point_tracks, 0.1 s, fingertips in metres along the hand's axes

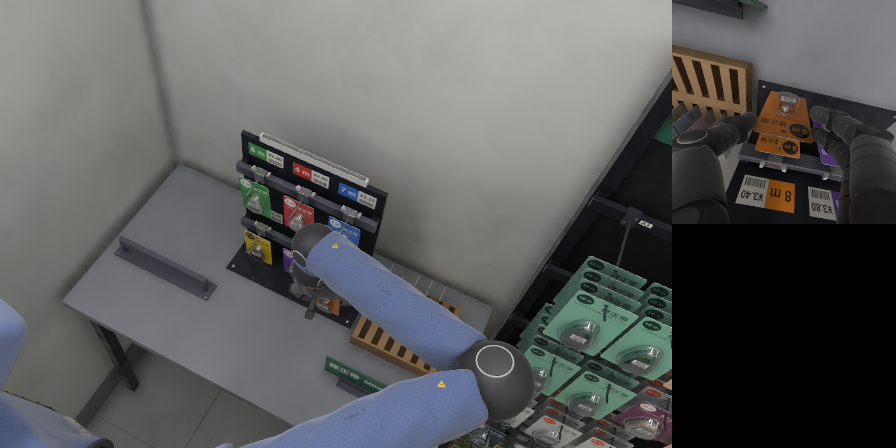R -26 174 1553, 9 32 94, -95 -26 18, 70, tips 0 -47 176, 15 43 177, -15 48 178. Base. Camera 1533, 8 -56 -82
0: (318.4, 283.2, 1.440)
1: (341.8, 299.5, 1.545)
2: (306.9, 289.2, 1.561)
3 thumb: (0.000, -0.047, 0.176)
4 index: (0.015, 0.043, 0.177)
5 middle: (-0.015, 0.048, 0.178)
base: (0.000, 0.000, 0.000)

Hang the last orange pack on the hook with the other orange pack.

0: (320.1, 281.1, 1.450)
1: (340.4, 296.2, 1.557)
2: (311.4, 287.8, 1.570)
3 thumb: (0.000, -0.044, 0.176)
5 middle: (-0.015, 0.043, 0.178)
